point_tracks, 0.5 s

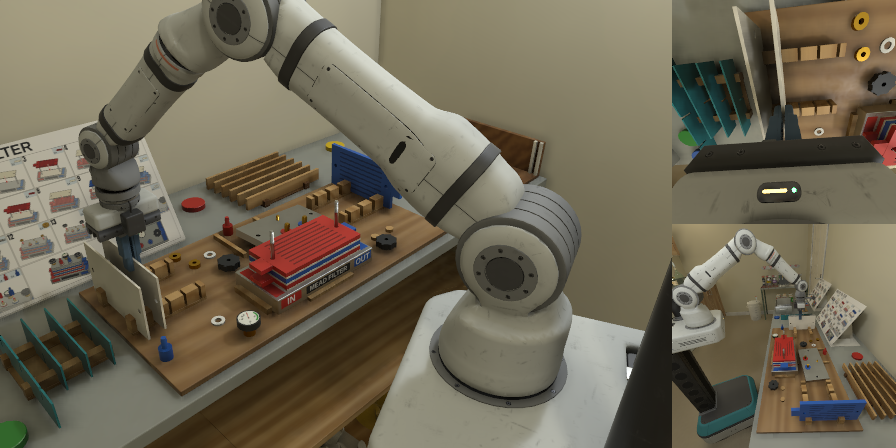R -358 67 1026, -1 86 50, 71 -35 62, 3. Base. Camera 703, 1 -86 -50
0: (119.4, 200.6, 0.966)
1: (125.2, 263.6, 1.019)
2: (137.2, 258.5, 1.033)
base: (0.000, 0.000, 0.000)

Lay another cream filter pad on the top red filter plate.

0: (135.1, 171.7, 0.949)
1: (136.9, 233.3, 1.012)
2: (146.8, 228.4, 1.025)
